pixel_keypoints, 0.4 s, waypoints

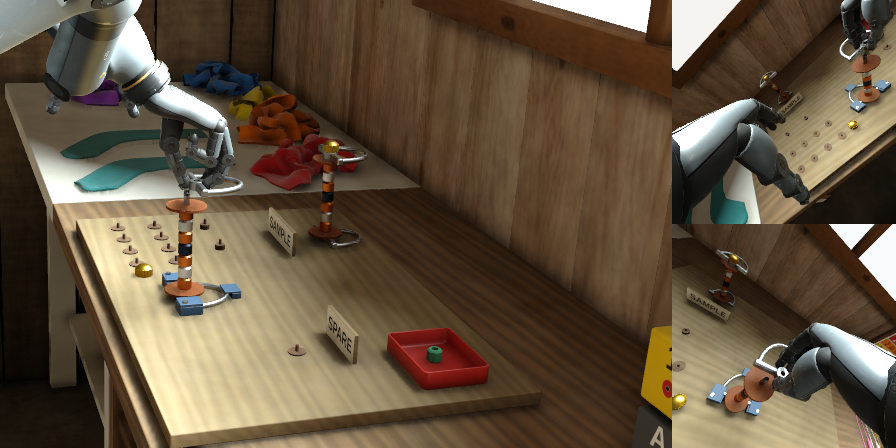R -188 -63 1504, -1 94 33, 98 -6 20, 13, tips 16 31 124, 25 61 125, 6 61 125, -13 42 56. L -365 -177 1687, -7 95 31, -97 0 -24, 96, tips 17 13 122, 29 -106 123, 6 -107 125, -18 -107 121. Base. Camera 630, 7 -95 -32

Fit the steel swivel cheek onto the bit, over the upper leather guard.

R354295502349427503365426501t502519494i499490497m500491496r500500500 L259205500
